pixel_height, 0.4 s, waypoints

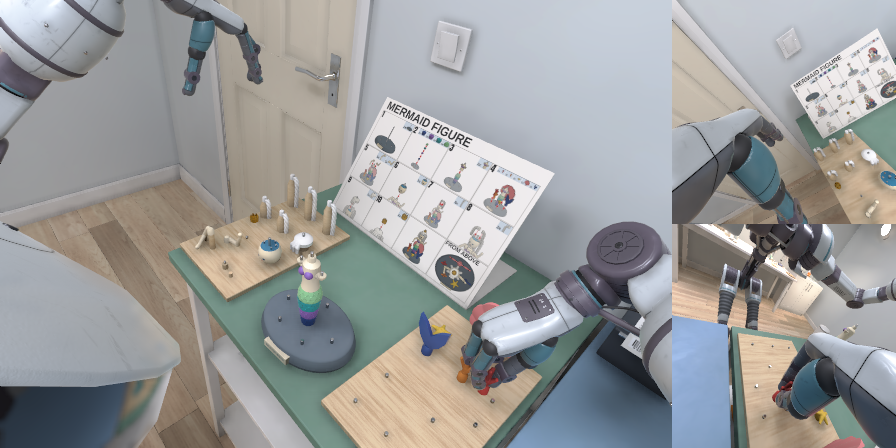R 268 536 354, -7 100 0, -100 -7 -6, 0, tips 21 48 152, 25 69 155, 9 54 84. L -195 279 807, 0 100 0, -74 0 -67, 119, tips 21 14 152, 30 -130 154, 6 -130 154. Camera 609, 5 60 80, 100 -8 0

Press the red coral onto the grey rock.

R441334116500494500500t505532486i506468484m500500495 L223079330
